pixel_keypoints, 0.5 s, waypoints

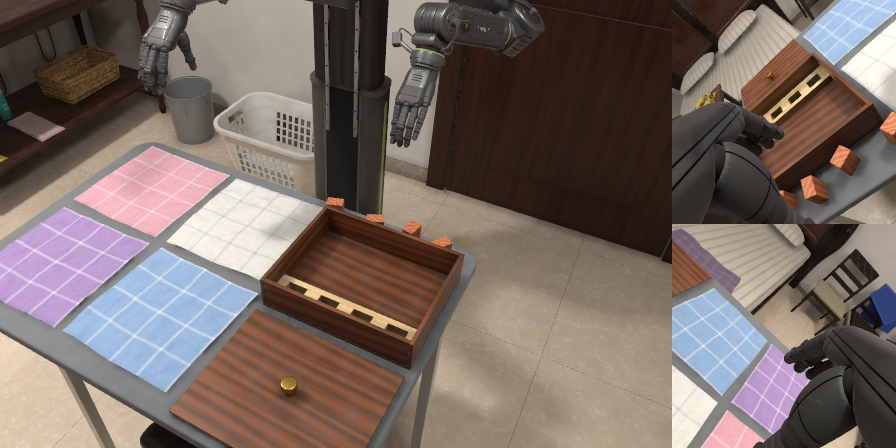R -293 -270 1088, 1 75 66, -45 59 -67, 81, tips 13 -10 103, 18 89 104, 3 90 105, -11 90 102, -24 88 86. L 135 -188 1153, 1 75 66, 45 -59 67, 81, tips 13 10 103, 18 -89 104, 3 -90 105, -11 -90 102, -24 -88 86. Base. Camera 848, 0 -75 -66

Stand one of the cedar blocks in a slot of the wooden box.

R330182501359261501325296500 L574269501578335501559373501 B548445476
